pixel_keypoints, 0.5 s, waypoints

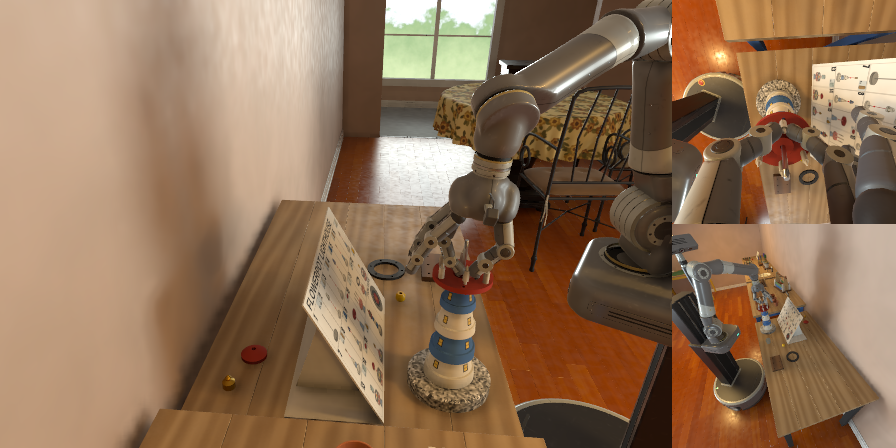R 233 74 883, -8 89 44, -97 -17 15, 4, tips 0 -15 175, 30 96 176, 0 12 177, -30 95 176. Base. Camera 759, 1 -90 -43

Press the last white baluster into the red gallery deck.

R642473510634567508623565507t500525487i500498501m500461476r500501499 B500500499
